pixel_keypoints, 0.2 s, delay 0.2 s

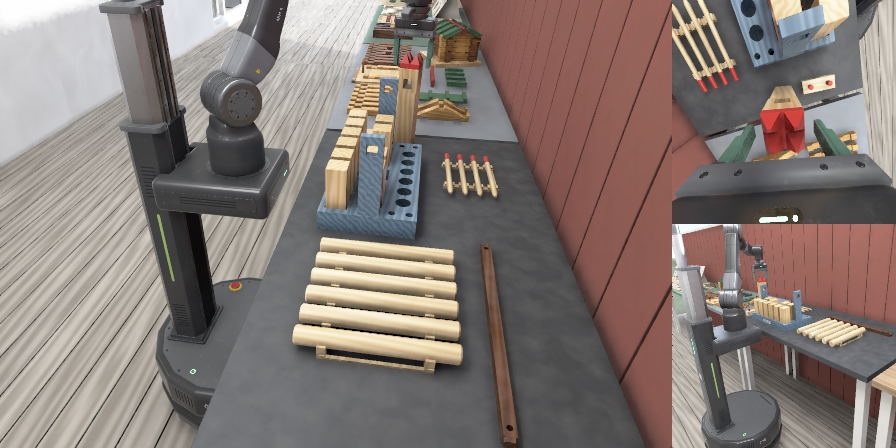R 222 -473 1384, -1 83 56, -93 -22 30, 84. Base. Camera 1454, 1 -83 -56

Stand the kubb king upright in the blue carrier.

R578200506585267511564263502 B500500500
